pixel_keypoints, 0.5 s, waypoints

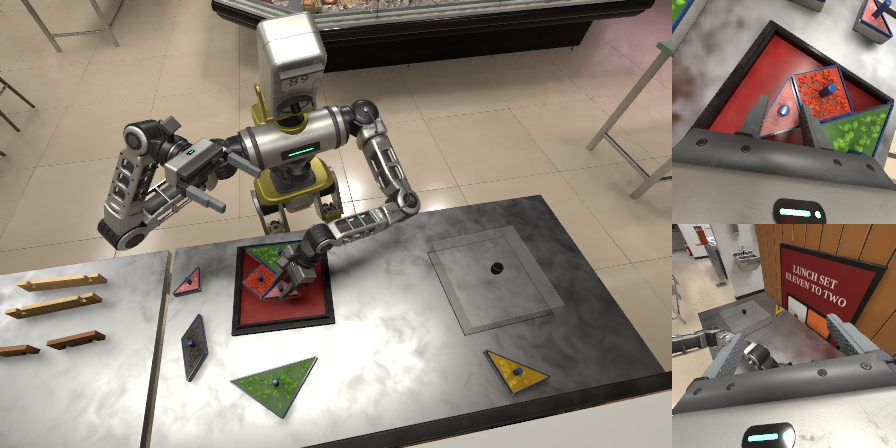R -191 -70 637, 88 48 -4, -37 62 -69, 110. L -157 179 932, -57 68 46, -45 -72 52, 44. Base. Camera 1782, -1 -58 -81

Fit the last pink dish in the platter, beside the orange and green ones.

R349401500 L472521438441542457456591425 B500500500
